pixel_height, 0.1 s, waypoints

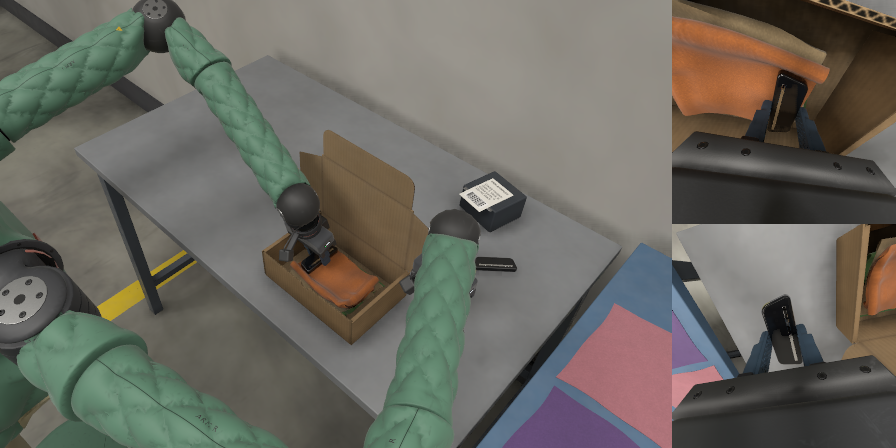R 198 898 647, -1 100 0, -72 -1 69, 35. L -35 1006 880, 18 97 19, -72 0 69, 35. Base. Camera 1052, 0 72 70, 100 -1 0

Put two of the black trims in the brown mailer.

R436308154500499500496 L318254045499500501510 B500500500
